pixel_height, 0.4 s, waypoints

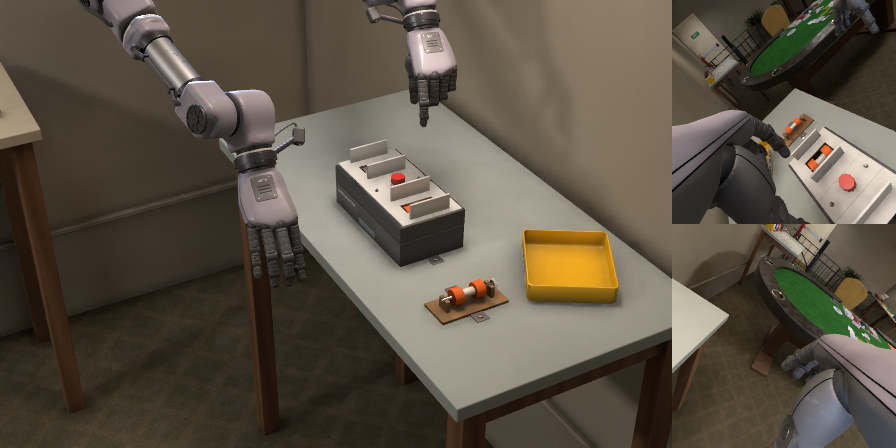R -105 958 1373, 0 100 0, 35 0 -94, 96, tips 15 -12 123, 26 105 124, 5 106 125, -16 106 122, -40 102 103. L 132 897 1732, 0 100 0, -23 0 97, 48, tips 15 -2 124, 24 -86 126, 5 -43 74, -11 -40 66, -27 -37 60. Base. Camera 1124, -1 55 84, 100 2 0

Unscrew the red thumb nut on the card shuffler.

R281254167 L400139179500511500477t500483500i499514500m500499500r500500501l500501501 B500500500
